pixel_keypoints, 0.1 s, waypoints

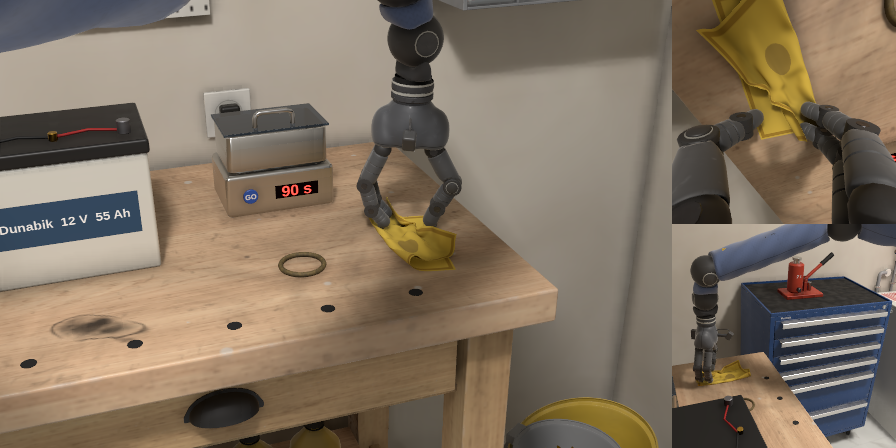R 105 -17 1250, -2 90 43, -99 -9 14, 48, tips 0 -39 176, 15 31 178, -15 31 178. Camera 546, -2 -90 -43

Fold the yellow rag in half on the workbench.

R574372500592486500545480500t500499501i500498499m500498499
